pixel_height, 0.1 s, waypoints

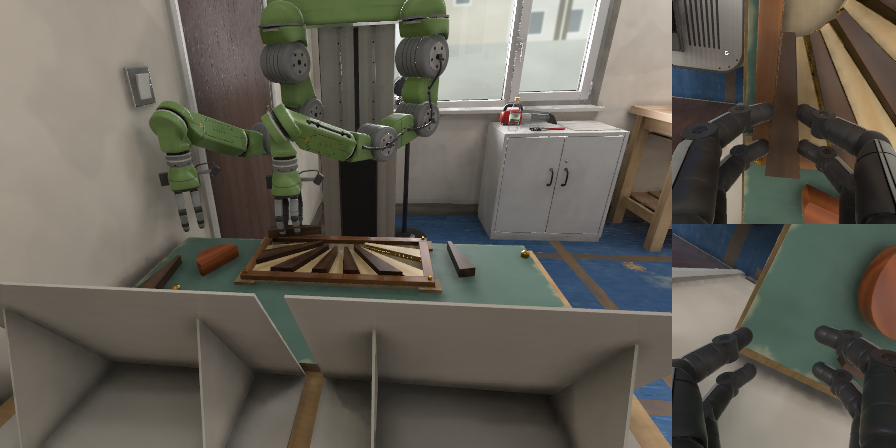R -392 378 901, 0 100 0, 41 0 -91, 51, tips 19 -34 146, 18 34 146, -18 34 147, -18 -34 147. L -130 391 868, 0 100 0, -3 0 -100, 16, tips 18 17 145, 18 -16 145, -18 -20 146, -18 20 146. Base. Camera 472, -2 41 91, 100 4 0

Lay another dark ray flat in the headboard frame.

R191219094500500500499t500500500i500500500m500500500r500500500 L291231064500500500485t500491497i500514495m500517494r500480492 B500500500
